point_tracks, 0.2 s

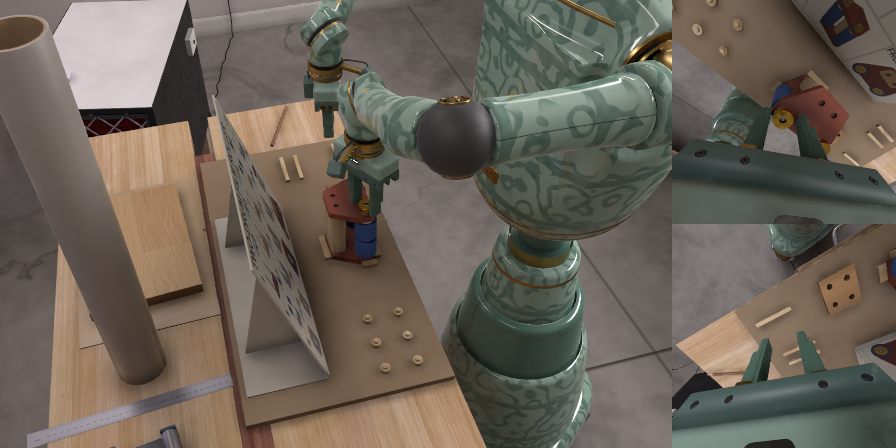R -15 -205 1424, 4 71 70, -1 70 -71, 36. L 51 -37 1196, 3 72 69, -68 -50 55, 36. Base. Camera 959, -3 -72 -70
0: (325.2, 74.2, 1.340)
1: (328.2, 116.2, 1.444)
2: (327.7, 132.4, 1.404)
10: (364.6, 146.9, 1.113)
11: (353.3, 194.1, 1.212)
12: (375.9, 209.6, 1.181)
base: (0.000, 0.000, 0.000)

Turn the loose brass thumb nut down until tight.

0: (325.3, 74.1, 1.340)
1: (328.2, 116.0, 1.444)
2: (327.7, 132.2, 1.404)
10: (365.4, 146.8, 1.113)
11: (351.7, 195.7, 1.208)
12: (378.3, 208.0, 1.184)
